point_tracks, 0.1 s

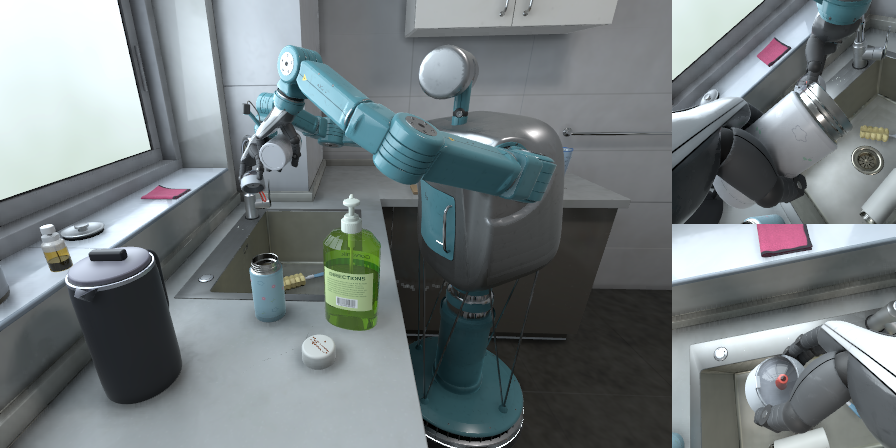R -228 -116 937, 15 91 -38, -65 38 66, 55, tips 16 12 124, 22 82 125, 5 81 125. L -122 -142 802, 23 84 50, 96 -10 -28, 38, tips 15 -22 122, 21 -92 128, 4 -58 124. Base. Camera 695, -1 -92 -39
0: (249.9, 145.0, 0.983)
1: (259.0, 174.5, 0.912)
2: (245.8, 187.1, 0.962)
3: (0.016, 0.012, 0.124)
4: (0.022, 0.082, 0.125)
5: (0.005, 0.081, 0.125)
10: (266.6, 111.9, 0.742)
11: (294.8, 160.9, 0.794)
12: (272.3, 164.5, 0.810)
13: (0.015, -0.022, 0.122)
14: (0.021, -0.092, 0.128)
15: (0.004, -0.058, 0.124)
base: (0.000, 0.000, 0.000)

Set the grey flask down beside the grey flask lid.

0: (237.0, 152.3, 0.973)
1: (249.1, 189.0, 0.934)
2: (234.9, 195.3, 0.966)
3: (0.020, 0.053, 0.113)
4: (0.020, 0.055, 0.119)
5: (0.005, 0.065, 0.122)
10: (266.6, 111.6, 0.742)
11: (291.8, 161.2, 0.796)
12: (275.2, 163.9, 0.808)
13: (0.018, -0.050, 0.115)
14: (0.020, -0.080, 0.129)
15: (0.005, -0.053, 0.122)
